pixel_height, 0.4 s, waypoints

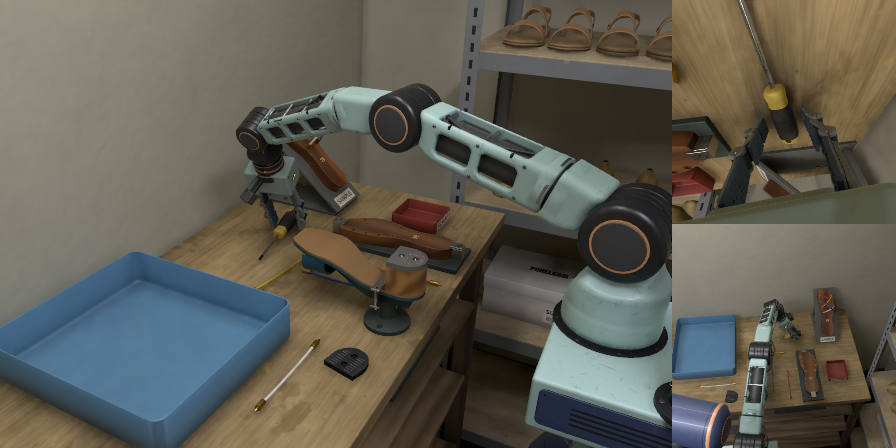R -111 631 1273, 14 90 42, -95 1 30, 56. Base. Camera 657, 0 45 89, 100 0 0

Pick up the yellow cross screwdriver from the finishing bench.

R286218026501498500472 B500500500
